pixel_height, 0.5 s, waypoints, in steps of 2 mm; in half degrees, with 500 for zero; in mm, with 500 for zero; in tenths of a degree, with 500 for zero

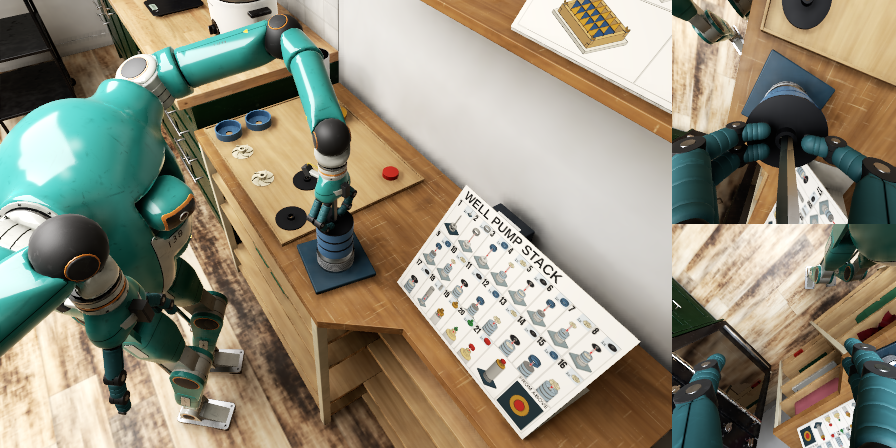R -276 595 283, 0 100 -1, 10 1 99, 126, tips 0 -75 146, 12 74 147, -12 74 147. L -9 768 684, 1 100 -3, 67 2 75, 29, tips 0 26 129, 12 -21 130, -12 -21 131. Base. Camera 1730, 0 75 66, 100 1 0

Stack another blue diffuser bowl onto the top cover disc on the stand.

L333215488500500500501t500499500i500498500m500498500 B500500500
